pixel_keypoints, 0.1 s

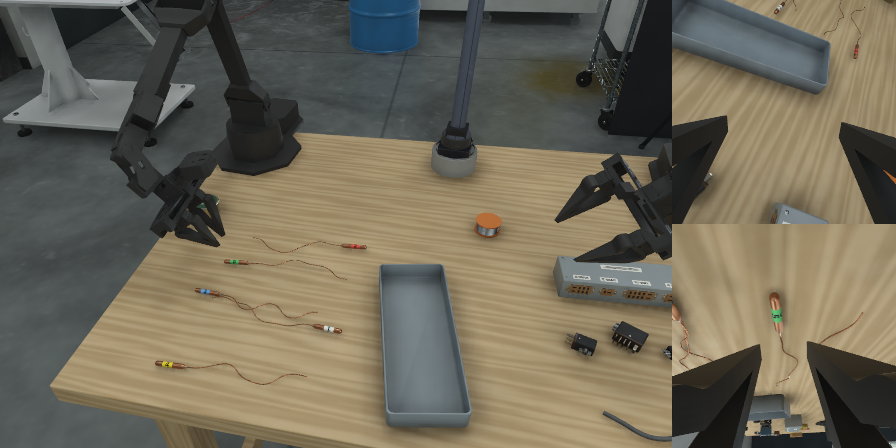R -211 21 896, 63 66 42, 15 -63 76, 27. L 330 18 696, -70 50 52, -12 -79 60, 66. Camera 629, -4 -78 -62

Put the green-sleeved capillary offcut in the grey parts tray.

R335456502381538499391510504 L824450500
